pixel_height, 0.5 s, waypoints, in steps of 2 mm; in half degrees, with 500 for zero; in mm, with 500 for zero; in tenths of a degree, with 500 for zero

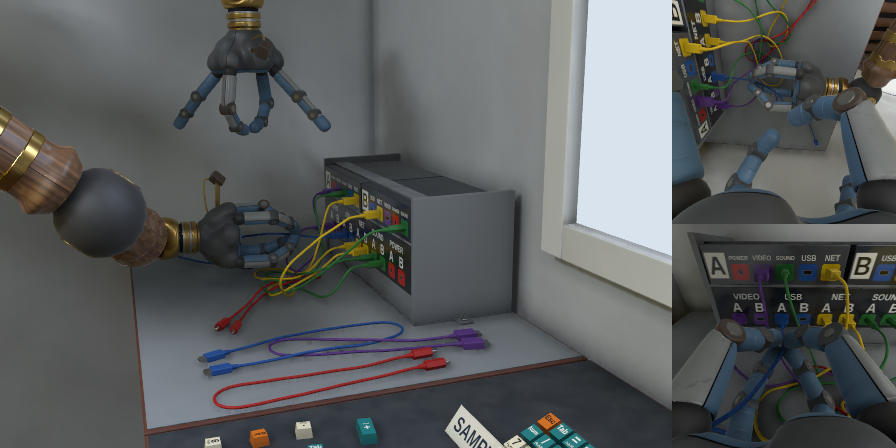R -92 329 1314, 95 6 31, 18 71 -69, 8, tips 0 -16 175, 12 0 173, 0 12 173, -15 0 174. L -159 133 1274, 0 100 0, -37 0 -93, 21, tips 0 20 162, 146 0 158, 0 -21 162, -146 0 158. Base. Camera 1209, -1 23 97, 100 3 0

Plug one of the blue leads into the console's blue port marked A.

R255218465500496500523t500485503i516500504m500516504r486500503 L219152518501520500495t500499501i500500500m500501500r500500499 B500500500
